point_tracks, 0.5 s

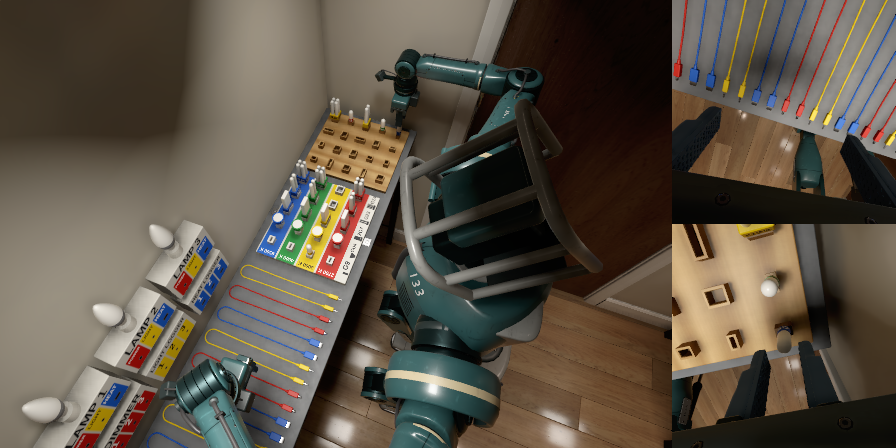R 207 -337 1258, 4 48 87, 37 -82 44, 28. L -183 337 750, 4 48 87, 27 -85 46, 110. Base. Camera 1045, -4 -48 -87
0: (403.7, 88.6, 1.154)
1: (397.4, 123.2, 1.248)
2: (401.9, 112.7, 1.269)
10: (220.9, 392.6, 0.645)
11: (251.7, 364.8, 0.780)
12: (225.9, 436.6, 0.720)
base: (0.000, 0.000, 0.000)

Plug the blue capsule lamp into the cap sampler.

0: (402.9, 95.2, 1.176)
1: (396.7, 128.7, 1.271)
2: (401.1, 118.4, 1.291)
10: (220.9, 392.7, 0.645)
11: (251.7, 364.9, 0.780)
12: (225.9, 436.7, 0.720)
